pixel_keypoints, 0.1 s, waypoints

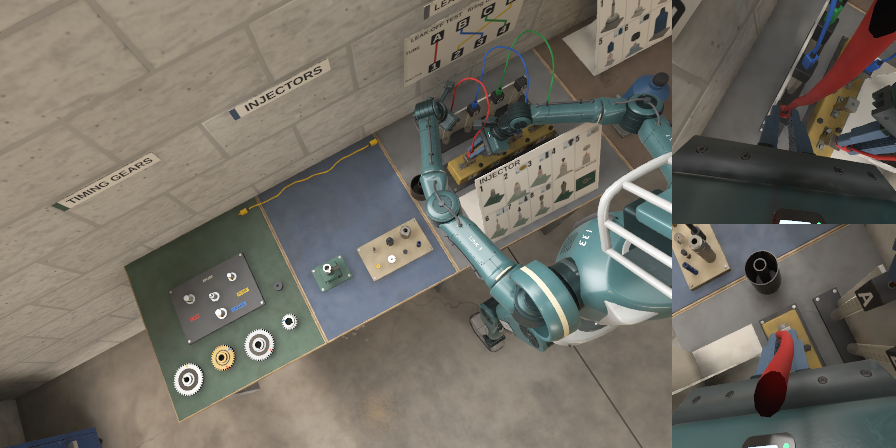R 441 -232 1455, -37 35 86, -23 -93 28, 14. L 363 -347 1451, 50 -14 85, 67 68 -28, 14. Base. Camera 1535, -14 -28 -95

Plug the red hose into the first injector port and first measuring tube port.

R659364507636397508633389505 L600336507613343508608337505 B500500500
